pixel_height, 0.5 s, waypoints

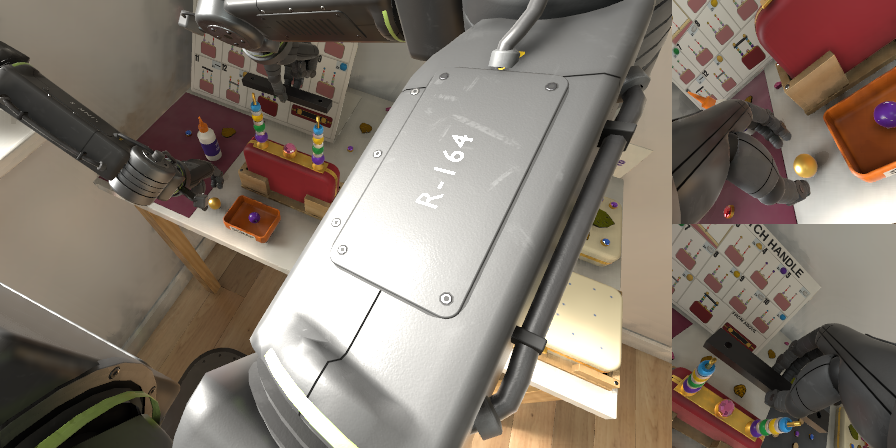R -61 367 455, 0 100 -1, 42 1 91, 14, tips 12 25 105, 20 52 105, 5 52 105, -8 36 47, -18 35 43. L -237 603 412, 0 100 -1, -25 -1 -97, 45, tips 13 -11 104, 20 -68 105, 6 -68 105, -8 -34 55, -18 -33 50. Base. Camera 644, 4 87 50, 100 -4 0

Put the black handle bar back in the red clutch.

R285088277501500500486t503524491i498488495m499489495r500500500l500500500 L209194041500500500501t500500500i500500500m500500499r500500500l500500500 B500500500
